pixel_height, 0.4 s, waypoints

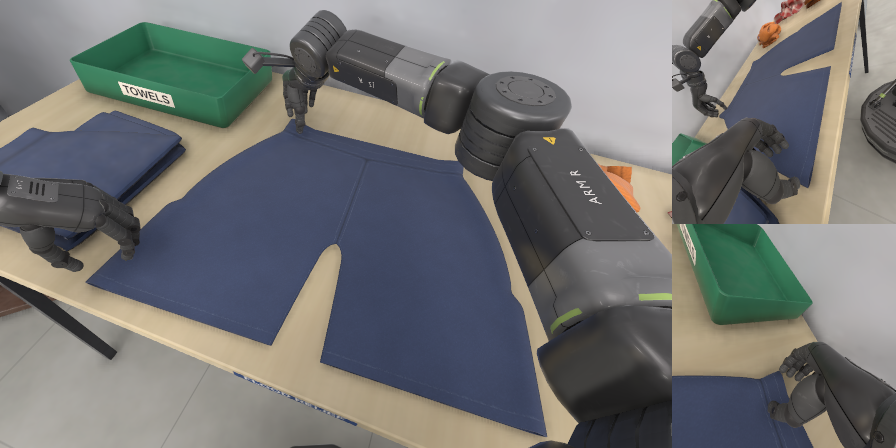R -54 412 628, 0 100 0, -31 0 95, 46, tips 15 17 124, 21 77 125, 4 78 125, -12 78 122, -28 80 109. L -290 399 251, 0 100 0, -91 0 -42, 45, tips 15 -17 124, 21 -77 125, 4 -77 125, -12 -78 122, -28 -80 109. Base. Head -26 41. Camera 447, 6 77 63, 100 -8 0

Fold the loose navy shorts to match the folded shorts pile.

R295124020500500500501t500500500i500500500m500500500r500501500l500501500 L109268018500500500501t500500500i500500500m500501500r500500500l500500500 B500500500
